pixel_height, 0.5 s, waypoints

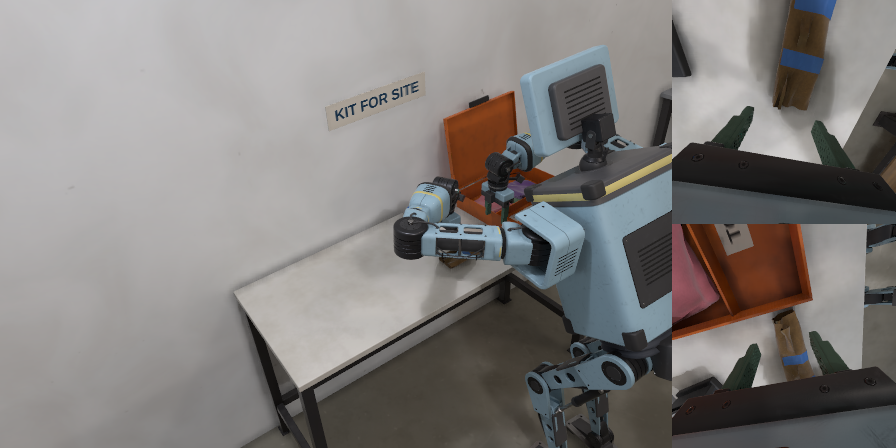R 433 1113 1564, -1 100 0, 49 0 -87, 67. L 232 1116 1458, -1 100 0, 47 1 -88, 79. Base. Camera 1213, -7 56 82, 99 13 0

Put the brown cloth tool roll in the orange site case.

R495230033500497500500 L446255034500496500506 B500500500
